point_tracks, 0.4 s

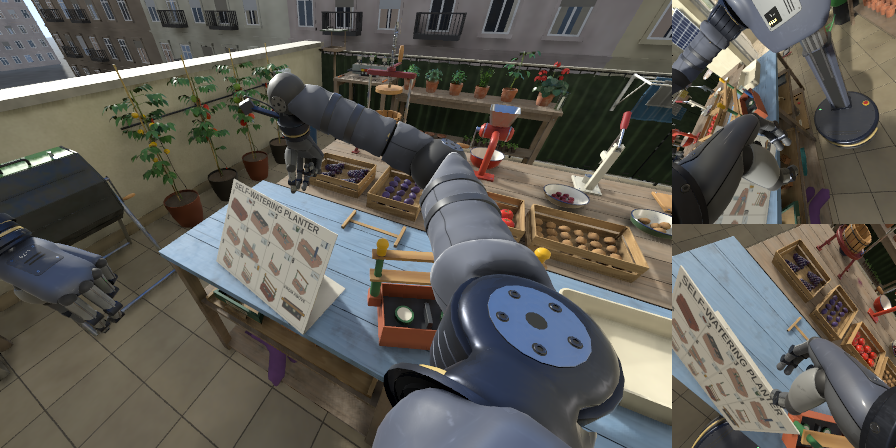R -98 -96 647, -11 94 34, 28 -30 91, 29, tips 15 25 124, 23 69 125, 6 69 125, -10 40 66, -21 39 60. L -376 146 395, 0 76 65, -98 -12 15, 31, tips 16 -24 125, 24 -70 126, 6 -70 125, -10 -40 66, -21 -39 59. Base. Head -46 40. Camera 682, 0 -76 -65
0: (299.4, 135.3, 0.607)
1: (292.3, 186.6, 0.624)
2: (300.5, 183.5, 0.669)
3: (0.015, 0.025, 0.124)
4: (0.023, 0.069, 0.125)
5: (0.006, 0.069, 0.125)
6: (-0.010, 0.040, 0.066)
7: (-0.021, 0.039, 0.060)
10: (32.1, 267.2, 0.317)
11: (78.3, 314.3, 0.399)
12: (106.1, 320.2, 0.391)
13: (0.016, -0.024, 0.125)
14: (0.024, -0.070, 0.126)
15: (0.006, -0.070, 0.125)
16: (-0.010, -0.040, 0.066)
17: (-0.021, -0.039, 0.059)
base: (0.000, 0.000, 0.000)
head: (-0.803, 0.706)

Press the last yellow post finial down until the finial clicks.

0: (285.7, 140.3, 0.634)
1: (270.3, 187.1, 0.646)
2: (283.0, 186.9, 0.689)
4: (0.023, 0.068, 0.125)
10: (32.0, 267.2, 0.317)
11: (78.3, 314.4, 0.399)
12: (106.2, 320.2, 0.391)
